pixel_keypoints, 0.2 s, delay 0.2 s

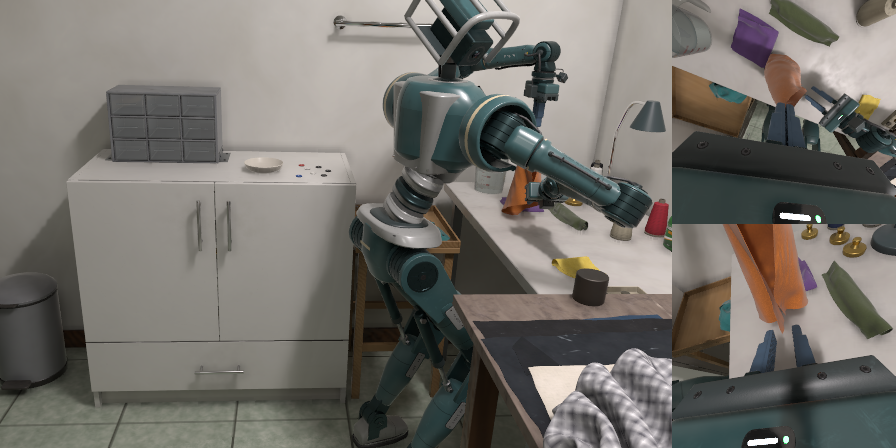R 601 -70 1853, -1 20 98, 100 4 0, 23. L 614 -310 1879, -3 94 34, 28 34 -90, 1. Base. Camera 1416, 4 -94 -35

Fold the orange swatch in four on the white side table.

R707450514687464513701465513 L704288500699348502697347498 B500500500
